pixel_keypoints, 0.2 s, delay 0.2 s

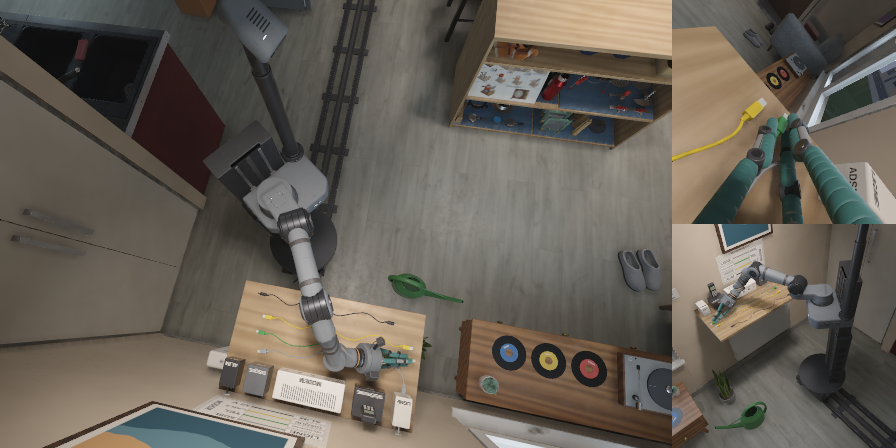R 261 510 1242, 89 21 41, 45 -19 -87, 18. Base. Camera 1368, -6 -26 -96

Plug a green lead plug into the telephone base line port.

R543695477567703469570704481 B500500500
